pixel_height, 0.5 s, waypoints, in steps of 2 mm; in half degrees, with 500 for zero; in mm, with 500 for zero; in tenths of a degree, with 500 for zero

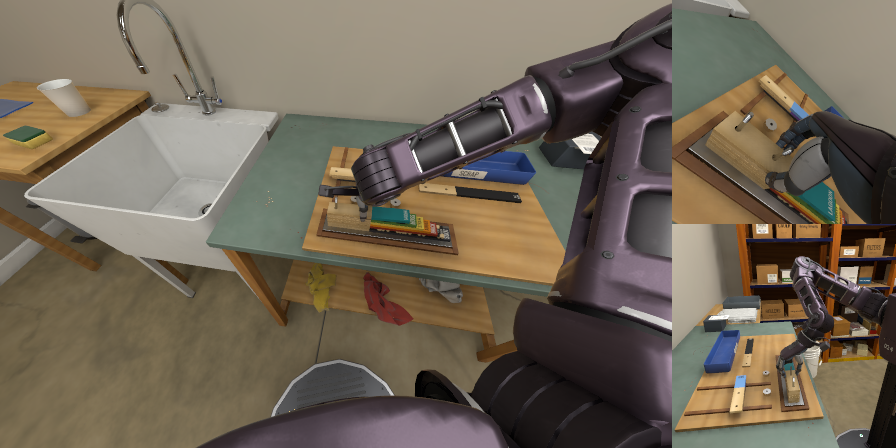R 62 377 338, 0 100 0, 16 0 99, 29, tips 12 18 104, 20 59 106, 6 59 105, -8 34 51, -17 33 46. Base. Camera 1304, 0 79 62, 100 0 0

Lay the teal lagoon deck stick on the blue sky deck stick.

R363206467500500501485t502517496i499491498m500492497r500501497l500501498 B500500500
